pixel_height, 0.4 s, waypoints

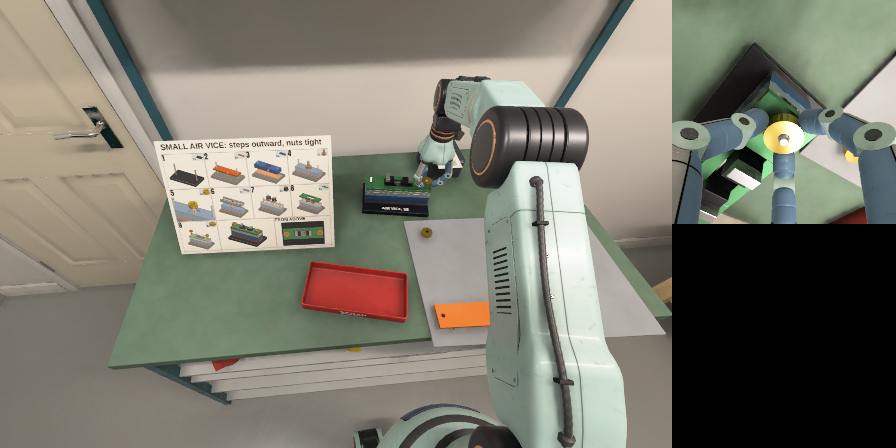R 263 601 631, 0 100 -1, 15 -1 -99, 27, tips 0 -22 147, 18 11 147, -19 11 147. Base. Head -5 52. Camera 700, 0 79 62, 100 0 0

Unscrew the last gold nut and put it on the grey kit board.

R426179099500500500482t500515493i481489489m519489489 B500500500
